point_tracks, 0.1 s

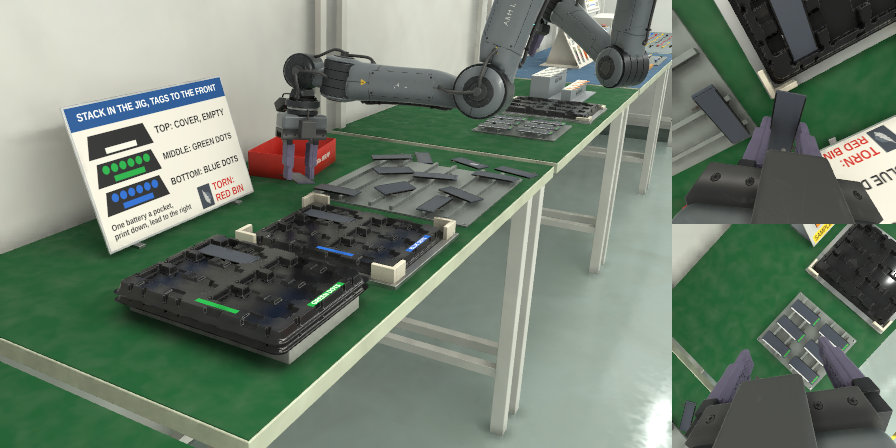R 520 -497 2030, -17 66 73, 93 -14 34, 94. L -77 -106 1463, -7 96 26, -92 3 -38, 37. Base. Camera 481, 1 -93 -36
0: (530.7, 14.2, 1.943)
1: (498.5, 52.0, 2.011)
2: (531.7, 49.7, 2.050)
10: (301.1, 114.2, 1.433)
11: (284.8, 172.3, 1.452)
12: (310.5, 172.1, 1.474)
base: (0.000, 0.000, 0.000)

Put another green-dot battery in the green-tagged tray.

0: (530.7, 14.2, 1.943)
1: (498.5, 51.9, 2.011)
2: (531.7, 49.7, 2.050)
10: (315.8, 108.6, 1.401)
11: (297.5, 167.4, 1.412)
12: (319.7, 169.6, 1.427)
